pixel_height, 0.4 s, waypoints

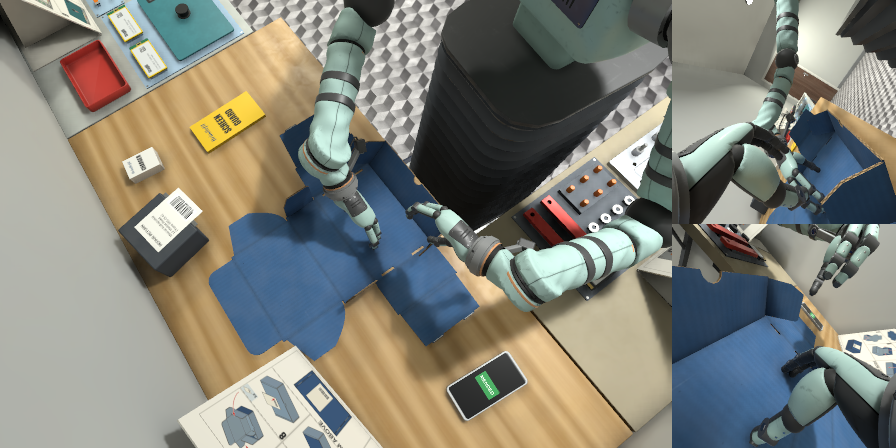R 13 828 277, 0 100 -2, 57 -1 -82, 75, tips 12 -5 104, 18 81 106, 3 84 104. L 120 721 237, -48 84 25, 54 51 -67, 47, tips 12 -10 104, 18 -70 105, 3 -70 105. Base. Camera 841, -5 95 32, 100 5 0

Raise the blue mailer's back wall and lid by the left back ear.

R361225000502500501497t500503501i500502500m500498501 L411238110483496491485t500494500i500508500m500509500 B500500500
